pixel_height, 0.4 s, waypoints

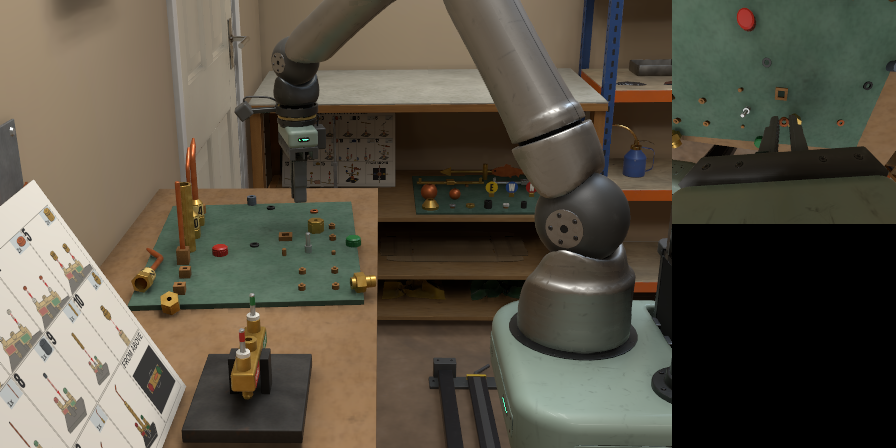R -70 461 1406, -1 100 0, -22 0 98, 13. Base. Camera 549, -1 35 94, 100 2 0

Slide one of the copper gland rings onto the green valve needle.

R284200128500500500487 B500500500
